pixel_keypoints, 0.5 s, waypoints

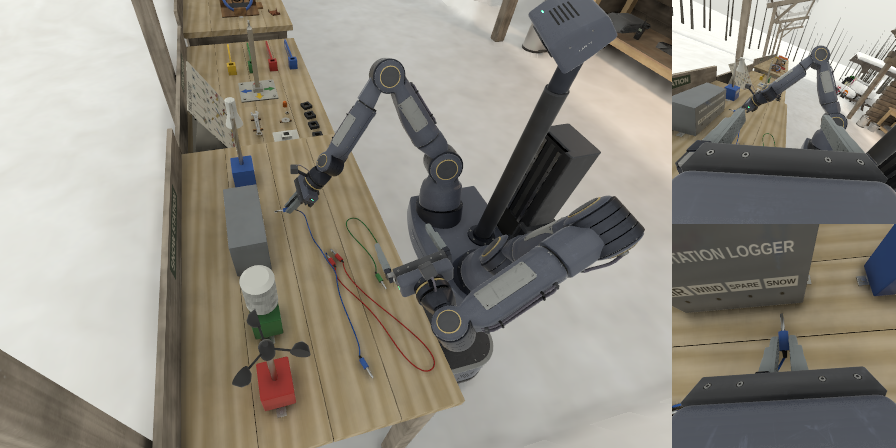R -163 -57 1298, -65 60 46, -25 -74 62, 14. L 151 35 824, -27 -69 67, 93 -36 1, 110. Base. Camera 1010, 3 -65 -76

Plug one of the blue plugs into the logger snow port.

R469444505448479508448473501 L591588500594508500540538499 B500500500
